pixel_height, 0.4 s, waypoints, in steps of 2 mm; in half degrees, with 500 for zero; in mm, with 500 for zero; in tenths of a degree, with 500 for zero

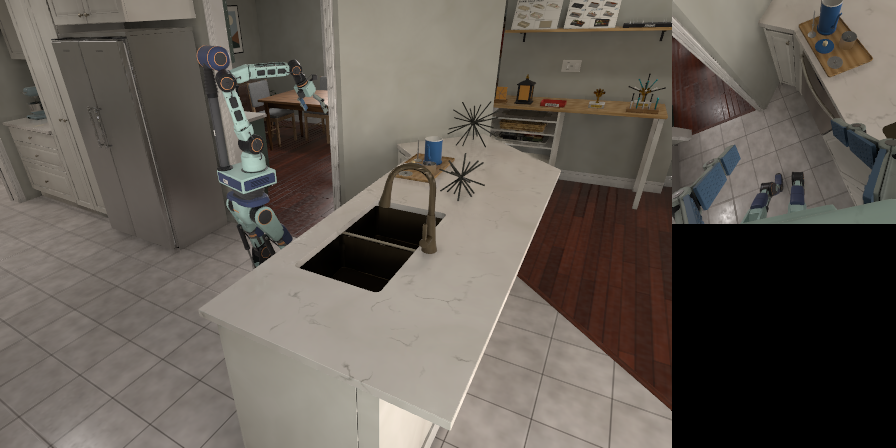R -135 500 2382, 32 87 39, 78 0 -63, 138. Base. Camera 1852, -2 45 89, 100 5 0

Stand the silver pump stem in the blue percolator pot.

R315110676500500500500 B577482449
